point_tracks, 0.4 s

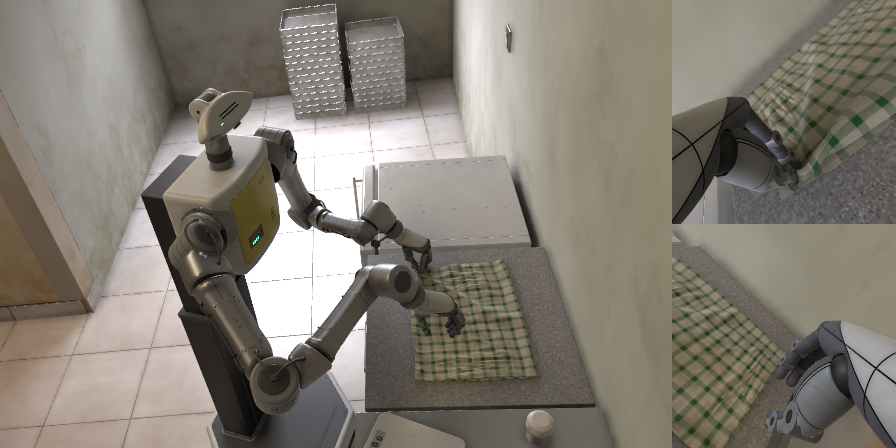R 254 258 1513, 11 77 62, 99 -17 3, 38, tips 14 24 134, 25 78 135, 6 78 135, -11 78 131. L 268 141 1949, 21 78 59, -94 1 33, 0, tips 17 -44 135, 27 -53 136, 5 -52 136, -11 -51 131. Camera 1367, -11 -78 -62
0: (436.7, 293.0, 1.438)
1: (425.8, 329.1, 1.512)
2: (448.7, 325.0, 1.513)
3: (0.014, 0.024, 0.134)
4: (0.025, 0.078, 0.135)
5: (0.006, 0.078, 0.135)
6: (-0.011, 0.078, 0.131)
10: (413.7, 238.5, 1.878)
11: (415.7, 267.1, 1.952)
12: (421.9, 267.2, 1.946)
13: (0.017, -0.044, 0.135)
14: (0.027, -0.053, 0.136)
15: (0.005, -0.052, 0.136)
16: (-0.011, -0.051, 0.131)

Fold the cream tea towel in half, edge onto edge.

0: (437.0, 293.0, 1.438)
1: (426.0, 329.1, 1.512)
2: (449.0, 325.1, 1.513)
3: (0.015, 0.023, 0.134)
10: (419.6, 237.2, 1.870)
11: (415.8, 265.2, 1.948)
12: (422.1, 266.0, 1.944)
13: (0.022, -0.079, 0.118)
14: (0.020, -0.035, 0.127)
15: (0.006, -0.043, 0.130)
